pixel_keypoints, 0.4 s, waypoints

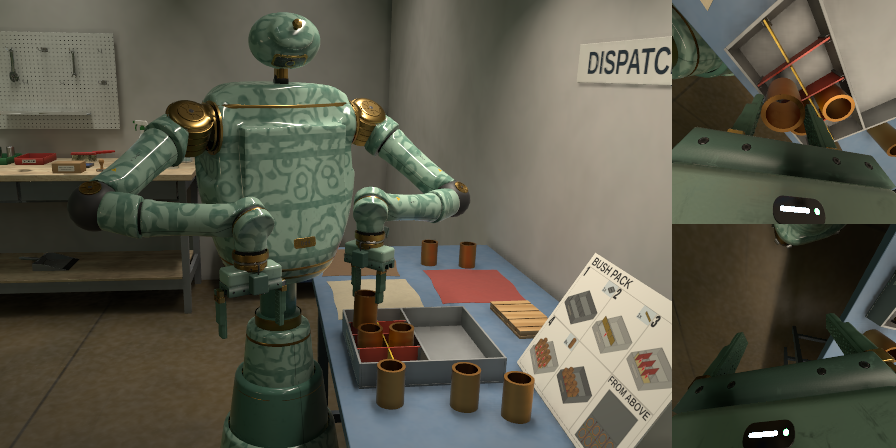R -164 197 1171, -1 97 24, 84 -12 53, 110. L 74 165 1396, -2 97 24, 77 17 -62, 55. Base. Camera 634, 1 -97 -24

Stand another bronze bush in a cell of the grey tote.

R414562500385659500445638500 L532536501542614504520604499 B500500500
